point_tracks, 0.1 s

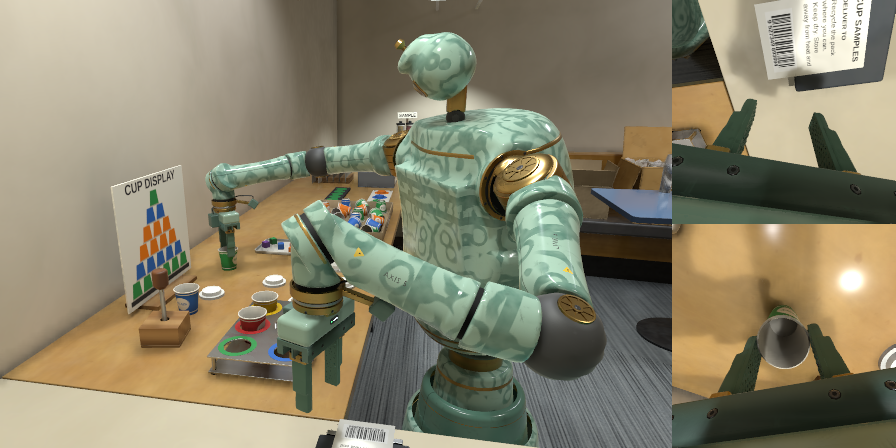R -316 76 1402, 1 96 28, 52 23 -82, 50. L -23 218 637, 0 96 28, -53 23 -82, 57. Base. Camera 518, -1 -96 -28
0: (223.7, 209.1, 1.369)
1: (222.8, 245.7, 1.431)
2: (230.8, 252.3, 1.373)
10: (316.9, 304.2, 0.604)
11: (300.8, 402.5, 0.606)
12: (333.2, 372.7, 0.669)
base: (0.000, 0.000, 0.000)

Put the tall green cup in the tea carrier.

0: (224.3, 209.3, 1.369)
1: (223.3, 246.1, 1.429)
2: (230.9, 252.3, 1.375)
10: (317.0, 304.2, 0.604)
11: (300.9, 402.5, 0.606)
12: (333.3, 372.7, 0.669)
